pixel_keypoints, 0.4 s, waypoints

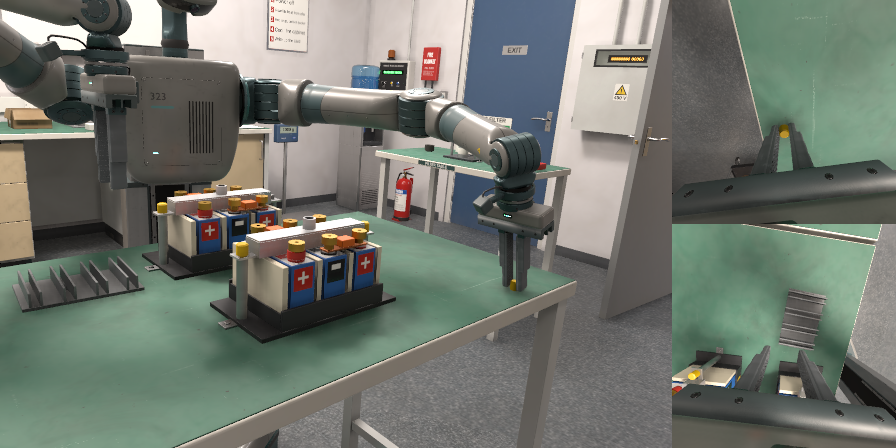R -370 -75 878, -5 96 26, -64 -23 73, 50. L 348 112 1036, 14 90 42, -68 -22 70, 18. Base. Camera 378, 5 -96 -26

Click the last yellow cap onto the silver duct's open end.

R273320500284436500271425500 L606451533605530525613534537 B500500500
